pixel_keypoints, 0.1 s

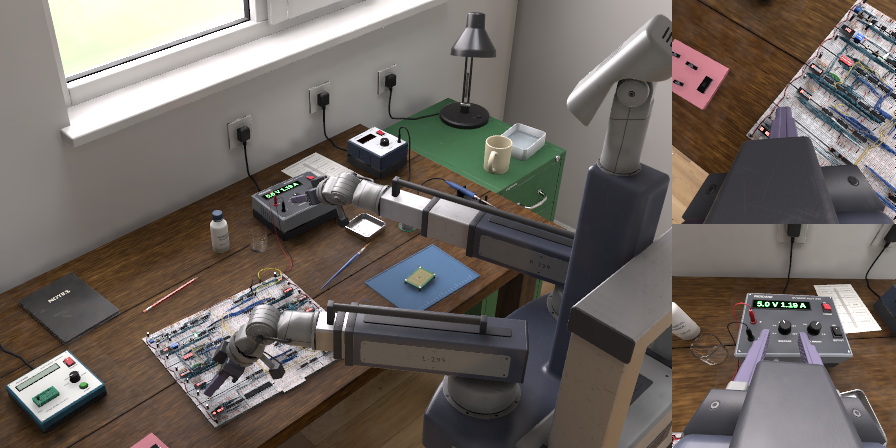R -85 -72 2156, -46 5 88, 83 -34 45, 42. L -261 345 1707, -52 63 57, 16 -59 79, 0. Camera 1326, -1 -81 -59

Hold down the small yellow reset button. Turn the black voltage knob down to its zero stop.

R487452500457463500477452500 L400698500376740500373750500
